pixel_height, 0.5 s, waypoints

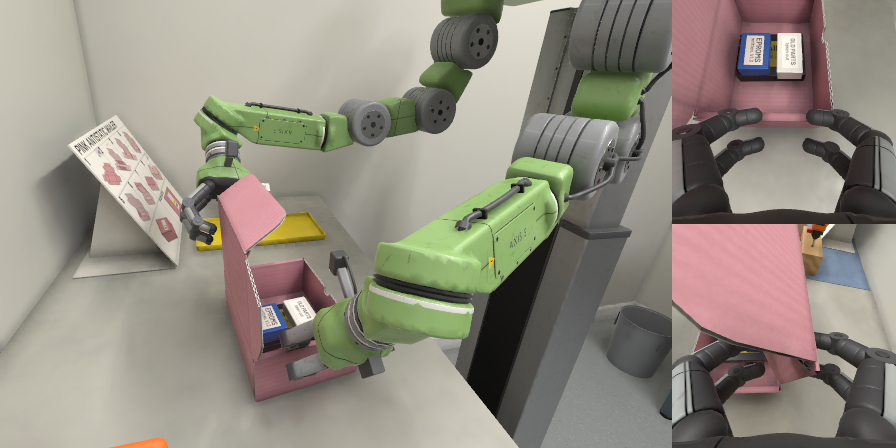R -155 258 522, 23 64 -74, -90 -14 -41, 41, tips 19 -29 131, 18 28 130, -18 28 130, -18 -29 130. L 10 347 384, -27 78 56, 91 1 42, 43, tips 19 29 130, 18 -29 130, -18 -29 131, -18 29 131. Base. Camera 410, 3 39 92, 100 -7 0

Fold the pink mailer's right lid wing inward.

R230237151500500500503t500498501i500502500m500501500r500500500 L327353055500500498497t499500502i500503501m500500499r500500499 B500500500
